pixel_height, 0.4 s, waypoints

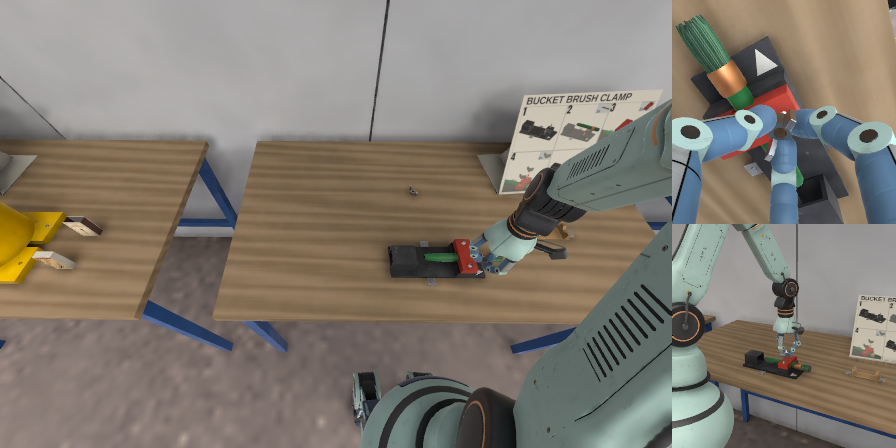R 368 593 277, 0 100 0, -84 0 -54, 11, tips 0 -14 146, 9 7 146, -13 7 147. Base. Camera 698, 0 84 54, 100 0 0

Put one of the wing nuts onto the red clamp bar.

R477257106501478501489t499510495i491495495m513490493 B500500500
